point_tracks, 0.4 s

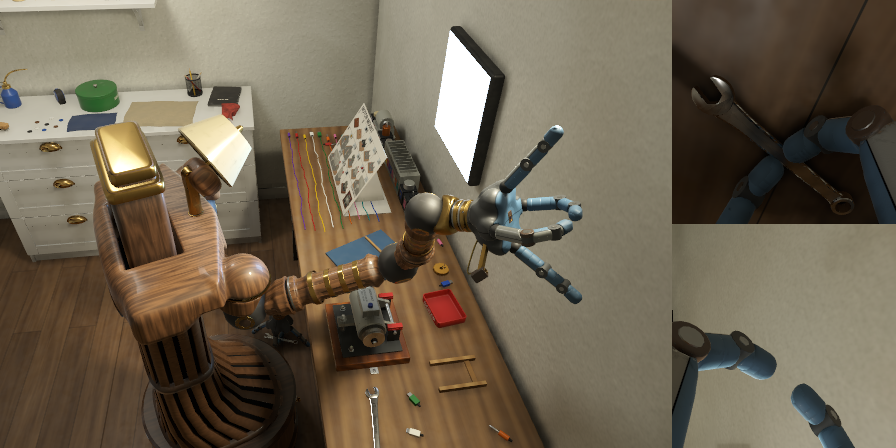R 384 -5 872, 74 5 -67, 62 -41 67, 25, tips 0 -22 163, 144 0 160, 0 22 163, -146 -1 157. L -274 570 2681, -3 77 64, 26 -62 74, 8, tips 0 13 162, 138 0 164, 0 -14 162, -141 0 162. Base. Camera 2166, 2 -77 -64
0: (503.6, 216.5, 0.951)
1: (570.1, 225.4, 0.856)
2: (579.4, 214.0, 0.887)
3: (0.000, -0.022, 0.163)
4: (0.144, 0.000, 0.160)
5: (0.000, 0.022, 0.163)
6: (-0.146, -0.001, 0.157)
10: (278.5, 322.9, 2.604)
11: (280.4, 336.4, 2.692)
12: (278.5, 340.8, 2.671)
13: (0.000, 0.013, 0.162)
14: (0.138, 0.000, 0.164)
15: (0.000, -0.014, 0.162)
16: (-0.141, 0.000, 0.162)
base: (0.000, 0.000, 0.000)

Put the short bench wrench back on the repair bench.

0: (503.6, 216.4, 0.952)
1: (570.1, 225.3, 0.856)
2: (579.4, 213.9, 0.887)
3: (0.000, -0.023, 0.163)
4: (0.146, 0.000, 0.158)
5: (0.000, 0.023, 0.163)
6: (-0.146, -0.001, 0.158)
10: (278.4, 322.3, 2.602)
11: (280.0, 336.5, 2.687)
12: (278.7, 339.7, 2.672)
13: (0.000, 0.011, 0.161)
14: (0.134, 0.000, 0.167)
15: (-0.001, -0.011, 0.160)
16: (-0.134, 0.000, 0.167)
